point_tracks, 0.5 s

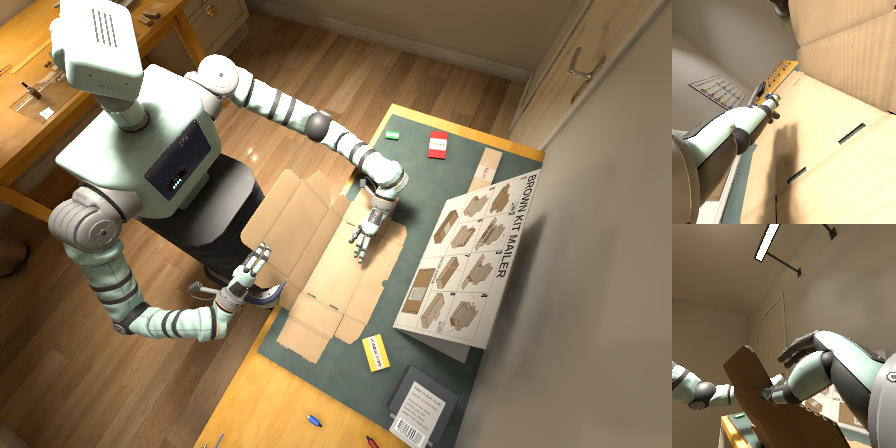R -186 63 756, 33 -79 53, 60 -25 -76, 40, tips 12 13 105, 18 65 106, 3 66 105. L 90 51 932, -5 63 77, 40 -69 60, 8, tips 46 -87 63, 22 -103 96, 5 -113 100. Base. Camera 1734, -7 -42 -91
0: (232.5, 294.5, 0.693)
1: (252.4, 251.6, 0.779)
2: (262.9, 246.7, 0.734)
3: (0.012, 0.013, 0.105)
4: (0.018, 0.065, 0.106)
5: (0.003, 0.066, 0.105)
10: (371.2, 213.5, 0.839)
11: (367.3, 236.9, 0.940)
12: (364.0, 243.8, 0.923)
13: (0.046, -0.087, 0.063)
14: (0.022, -0.103, 0.096)
15: (0.005, -0.113, 0.100)
base: (0.000, 0.000, 0.000)

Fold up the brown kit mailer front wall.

0: (232.2, 294.6, 0.694)
1: (252.2, 251.6, 0.779)
2: (262.6, 246.8, 0.734)
5: (0.003, 0.065, 0.105)
10: (372.5, 217.3, 0.794)
11: (368.3, 233.9, 0.907)
12: (371.2, 247.5, 0.883)
13: (0.047, -0.087, 0.063)
14: (0.023, -0.120, 0.081)
15: (0.004, -0.128, 0.087)
